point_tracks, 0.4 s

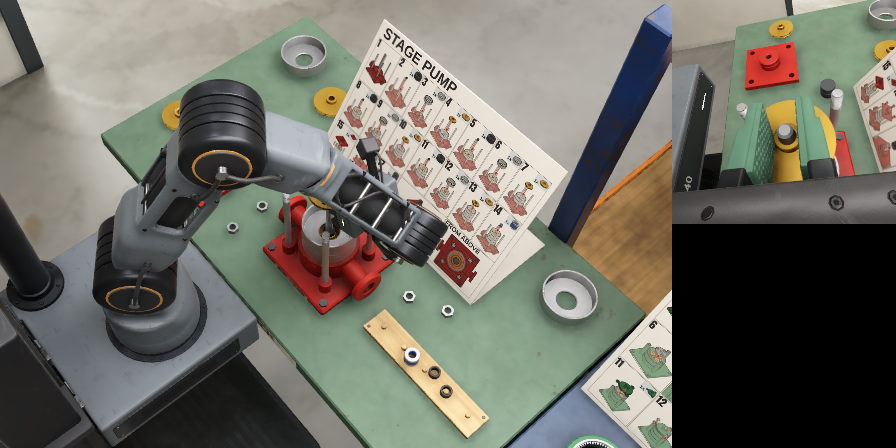R -6 -65 1242, -61 -42 67, 76 -54 36, 20. Base. Camera 1254, 2 -53 -85
0: (381.9, 213.0, 1.162)
1: (321.3, 187.6, 1.235)
2: (341.1, 173.9, 1.249)
base: (0.000, 0.000, 0.000)

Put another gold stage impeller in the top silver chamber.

0: (385.2, 234.4, 1.193)
1: (324.0, 192.6, 1.241)
2: (342.0, 180.1, 1.254)
